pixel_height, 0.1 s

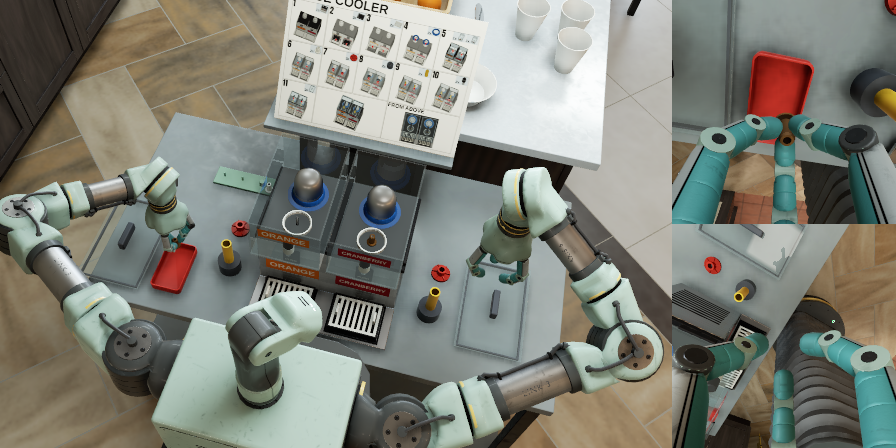R 337 1106 629, 1 100 0, -25 0 -97, 31, tips 0 -23 147, 20 12 147, -21 12 147. L -324 1399 854, 0 100 0, 89 0 46, 7, tips 0 13 147, 8 -5 146, -11 -5 146. Base. Camera 1512, 3 84 54, 100 -4 0

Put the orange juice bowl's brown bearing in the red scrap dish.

R493267406500500500499i500499500m501500500 L172245083501501500493t500492496i491504495m510506495 B500500500
